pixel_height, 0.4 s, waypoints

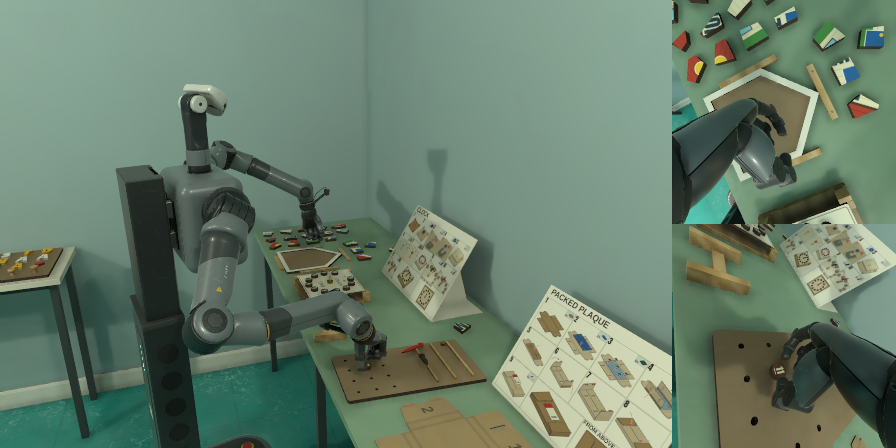R 73 806 1191, 1 100 0, 50 0 87, 14, tips 17 25 107, 26 68 109, 6 44 75, -13 40 67. L -73 722 1950, 41 71 -58, 27 -70 -66, 14, tips 17 -25 107, 26 -68 109, 6 -44 74, -13 -40 67. Base. Camera 830, -1 32 95, 100 2 0

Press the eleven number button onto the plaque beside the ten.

R367365017500500500499t500500500i500500500m500500500r500500500 L320238108500500500499t500500500i500501500m500500500r500500500 B500500500
